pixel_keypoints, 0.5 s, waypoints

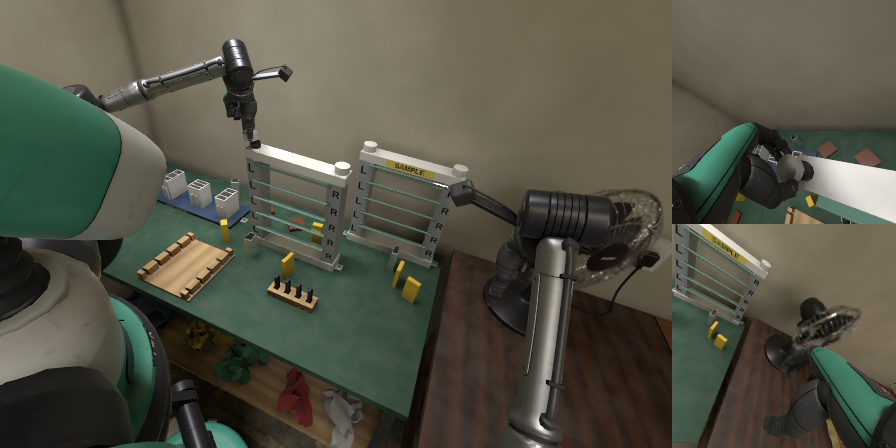R 263 96 507, -8 79 61, 64 -43 64, 66, tips 15 6 125, 23 87 126, 6 87 126, -10 40 66, -21 39 60. L -233 -249 854, -8 78 62, 28 61 -74, 31, tips 14 -23 124, 24 -70 125, 6 -69 125, -10 -43 56, -22 -42 51. Base. Camera 721, 10 -78 -62

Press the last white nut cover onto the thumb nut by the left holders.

R697498498655610501670568494t500500500i501499500m501499500r500500499l500500500 L414300514418373520416365506t502479495i499512497m500509497r500500500l501501501 B500500500
